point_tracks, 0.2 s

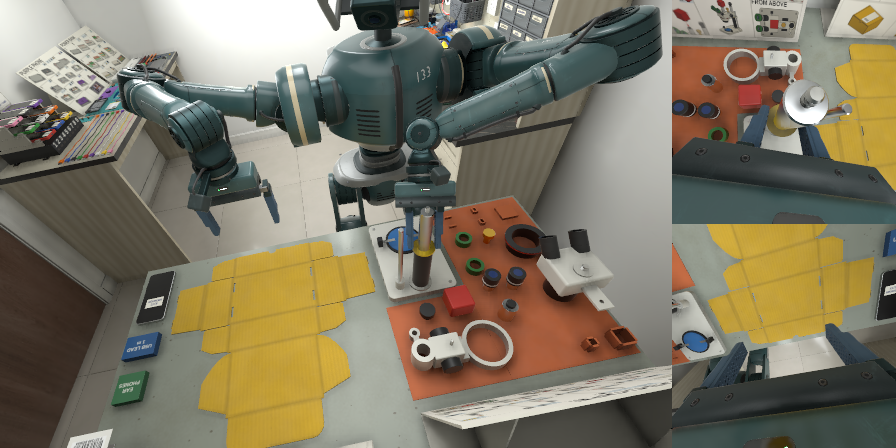R -178 -4 618, 14 67 72, -98 21 0, 110. L 177 36 630, 5 99 16, -98 2 18, 41. Base. Camera 667, -14 -67 -73
0: (219.7, 173.0, 0.531)
1: (276.8, 214.4, 0.618)
2: (212.1, 228.0, 0.617)
10: (423.0, 180.9, 0.610)
11: (407.4, 241.2, 0.635)
12: (438.9, 241.0, 0.624)
base: (0.000, 0.000, 0.000)

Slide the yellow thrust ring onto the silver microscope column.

0: (219.8, 173.0, 0.531)
1: (276.8, 214.3, 0.618)
2: (212.2, 227.9, 0.618)
10: (422.9, 182.4, 0.613)
11: (409.8, 242.4, 0.637)
12: (436.2, 242.3, 0.628)
